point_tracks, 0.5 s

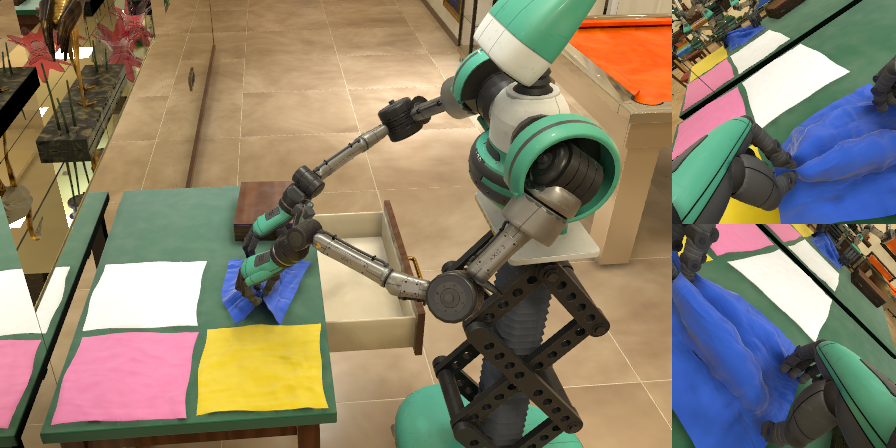R -165 84 1714, 0 86 52, -98 10 -17, 63, tips 15 8 124, 21 85 126, 4 86 125, -13 86 122, -28 88 109. L -169 151 1543, -1 73 68, 100 2 -1, 4, tips 15 -37 122, 22 -49 125, 4 -62 122, -12 -48 120, -27 -49 109. Base. Camera 1806, 0 -85 -53
0: (266.3, 215.2, 1.652)
1: (285.3, 254.9, 1.721)
2: (252.2, 258.6, 1.707)
3: (0.015, 0.008, 0.124)
4: (0.021, 0.085, 0.126)
5: (0.004, 0.086, 0.125)
6: (-0.013, 0.086, 0.122)
7: (-0.028, 0.088, 0.109)
10: (255.8, 252.6, 1.461)
11: (264.8, 290.2, 1.543)
12: (254.3, 290.0, 1.543)
13: (0.015, -0.037, 0.122)
14: (0.022, -0.049, 0.125)
15: (0.004, -0.062, 0.122)
16: (-0.012, -0.048, 0.120)
17: (-0.027, -0.049, 0.109)
base: (0.000, 0.000, 0.000)

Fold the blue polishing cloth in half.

0: (266.7, 217.8, 1.655)
1: (285.5, 257.1, 1.725)
2: (252.2, 260.7, 1.711)
3: (0.015, 0.007, 0.125)
10: (255.8, 253.9, 1.458)
11: (264.2, 290.0, 1.543)
12: (255.3, 289.8, 1.543)
13: (0.020, -0.064, 0.108)
14: (0.018, -0.027, 0.114)
15: (0.004, -0.060, 0.122)
16: (-0.012, -0.049, 0.119)
17: (-0.028, -0.050, 0.109)
